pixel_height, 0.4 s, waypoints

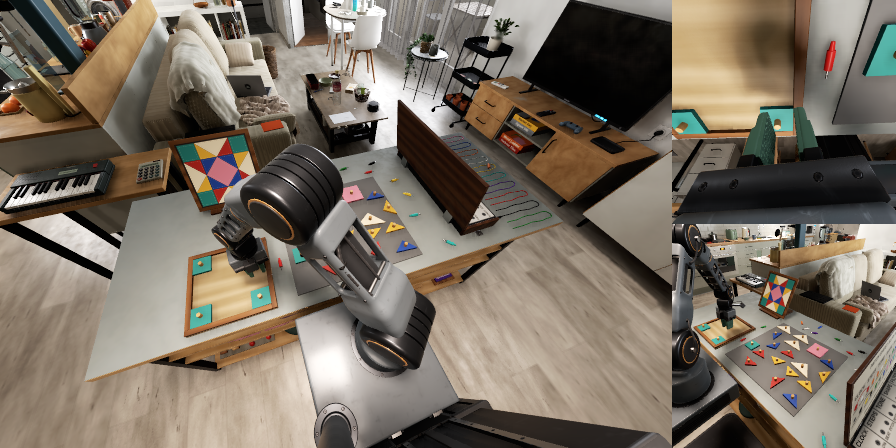R -248 641 297, 2 100 -7, 89 1 45, 26. Base. Camera 736, 0 81 59, 100 0 0

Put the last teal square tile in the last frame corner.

R293248073506495503500 B500500500
